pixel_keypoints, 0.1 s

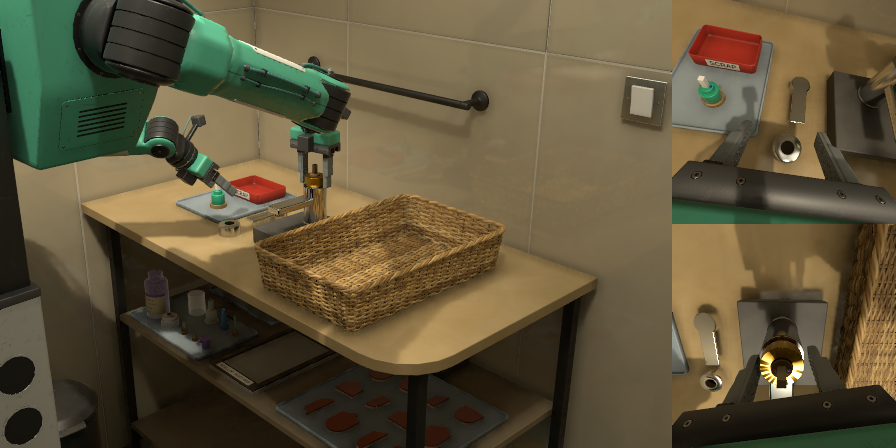R -47 -102 1959, 0 93 36, 80 21 -56, 57. L -274 -89 2009, 53 49 70, 67 26 -69, 76. Base. Camera 771, 0 -93 -37

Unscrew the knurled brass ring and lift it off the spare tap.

R478357500472426505486440494 L352402500396450500373436500 B500500500
